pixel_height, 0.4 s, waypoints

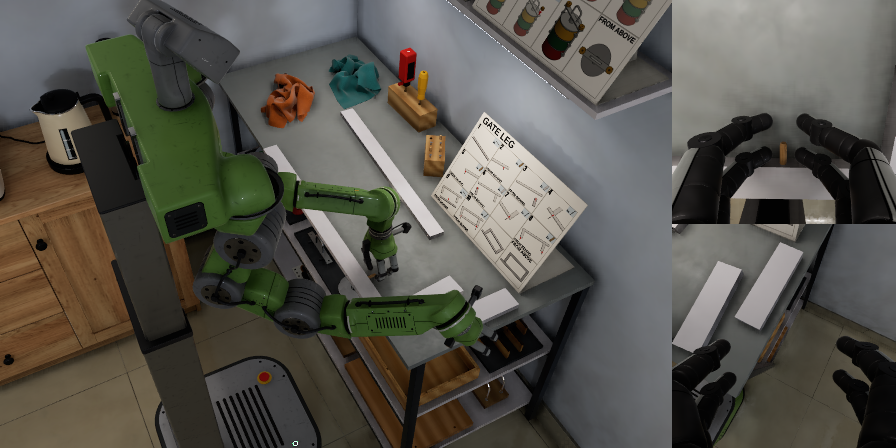R 284 1311 887, 28 87 41, 83 0 -56, 100, tips 18 -58 146, 18 58 147, -18 58 147, -18 -58 147. L 106 1436 1178, 3 100 1, 45 0 -89, 22, tips 19 19 147, 18 -19 147, -18 -19 146, -18 19 146. Base. Camera 1463, -1 73 68, 100 1 0

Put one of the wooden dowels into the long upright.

R465331152500500500501t500500501i500500500m500500500r500499500 L376263050501527501536t500520500i500480500m500480500r500520500 B500500500
